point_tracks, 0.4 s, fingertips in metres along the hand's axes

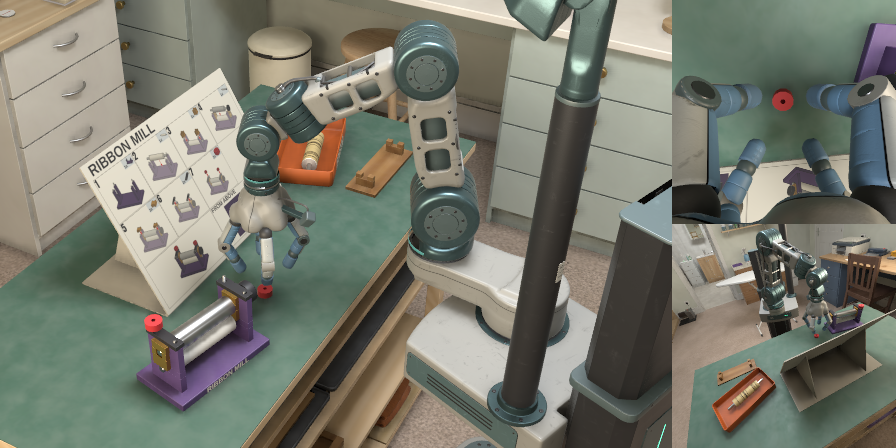R -126 66 1619, -2 81 59, -99 8 -15, 63, tips 0 -41 158, 41 0 157, 0 41 158, -41 0 157. Base. Camera 1090, 2 -81 -59
0: (261.5, 204.9, 1.548)
1: (286.8, 258.6, 1.625)
2: (239.7, 262.8, 1.613)
3 thumb: (0.000, -0.041, 0.158)
4 index: (0.041, 0.000, 0.157)
5 middle: (0.000, 0.041, 0.158)
6 ring: (-0.041, 0.000, 0.157)
base: (0.000, 0.000, 0.000)

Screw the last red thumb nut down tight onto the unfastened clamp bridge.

0: (262.6, 219.3, 1.568)
1: (287.0, 269.0, 1.651)
2: (241.8, 278.8, 1.626)
4 index: (0.042, 0.000, 0.157)
5 middle: (0.000, 0.042, 0.158)
